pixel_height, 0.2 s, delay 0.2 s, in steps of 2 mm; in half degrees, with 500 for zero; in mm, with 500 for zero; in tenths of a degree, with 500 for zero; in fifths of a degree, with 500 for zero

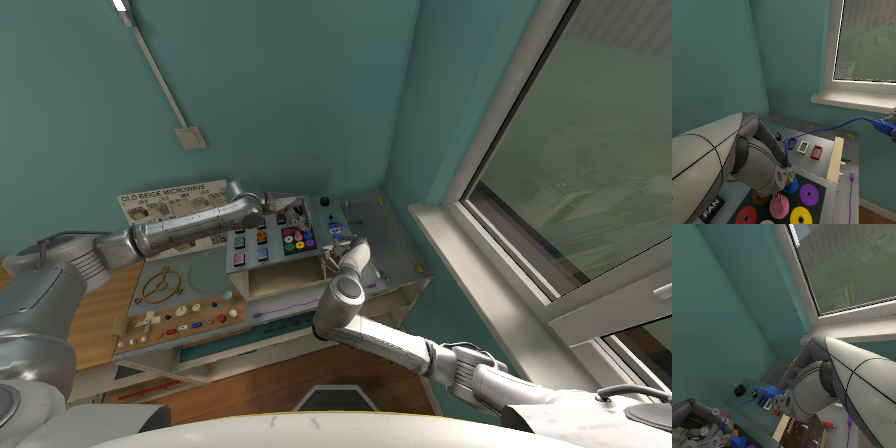R 12 520 393, -44 50 75, 86 0 50, 1, tips 16 38 134, 17 62 135, 7 48 69, -11 47 61. L -100 576 493, 43 88 -22, -50 3 -87, 0, tips 17 -42 133, 18 -58 135, 7 -47 74, -11 -44 66. Base. Head 0 49. Camera 1635, 0 75 66, 100 0 0

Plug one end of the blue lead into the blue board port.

R339239558500500500499t503507498i501492497m500500500r500499499 L305231517500500500501t500494498i501508497m500500498r500499498 B500500500 E499500
